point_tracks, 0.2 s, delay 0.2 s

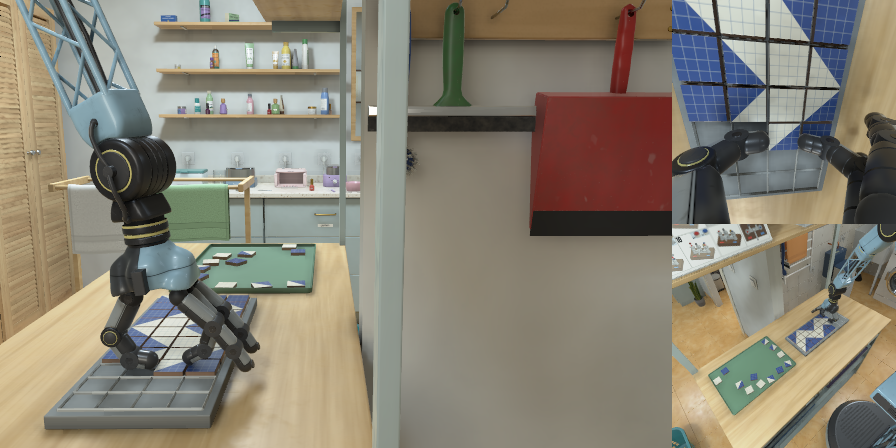R -231 196 793, 12 98 18, 99 -12 -1, 33, tips 0 -30 158, 30 109 168, 0 27 161, -30 109 169. Camera 364, 0 -98 -18
0: (155.0, 280.6, 0.771)
1: (151.7, 364.6, 0.793)
2: (189.3, 360.0, 0.793)
3: (0.000, -0.030, 0.158)
4: (0.030, 0.109, 0.168)
5: (0.000, 0.027, 0.161)
6: (-0.030, 0.109, 0.169)

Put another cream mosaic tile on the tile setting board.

0: (155.1, 273.8, 0.770)
1: (149.6, 358.4, 0.792)
2: (191.3, 353.3, 0.791)
3: (0.000, -0.032, 0.158)
4: (0.030, 0.123, 0.158)
5: (0.000, 0.030, 0.161)
6: (-0.030, 0.124, 0.158)
